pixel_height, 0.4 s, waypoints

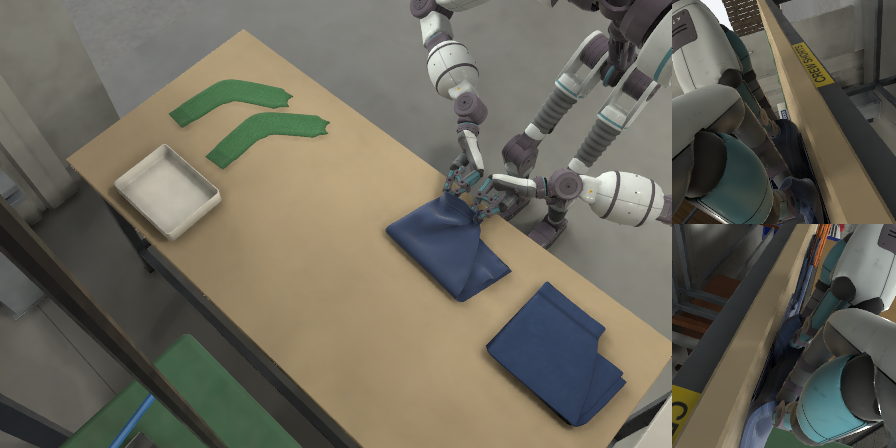R 294 1637 1023, -71 31 -63, 65 -6 -76, 0, tips 22 58 152, 24 78 154, 9 56 78. L 374 1639 942, -74 30 -60, 65 9 -75, 0, tips 23 -46 152, 25 -69 154, 9 -56 79. Base. Camera 1677, -2 88 48, 100 2 0

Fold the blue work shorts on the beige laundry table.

R447187040500499500522t499469502i499508501m500499513 L477211037500500500522t499519501i497480501m500501511
